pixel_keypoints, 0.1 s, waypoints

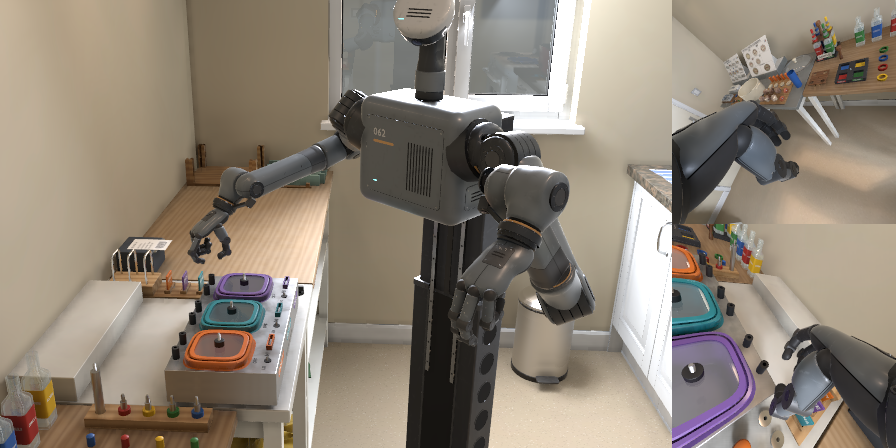R -329 98 1864, 7 97 24, -86 19 -48, 23, tips 17 19 108, 26 73 109, 6 44 75, -13 40 67. L 211 155 1058, -1 93 37, 72 -25 65, 36, tips 17 -20 124, 26 -73 124, 6 -73 124, -13 -40 67. Base. Camera 1767, 1 -93 -36

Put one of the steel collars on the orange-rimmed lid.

R375498524389559523372565522t500500500i500500500r500500500 L646543500650642501627663498t500500500i500500500m500499500r500500500 B500500500
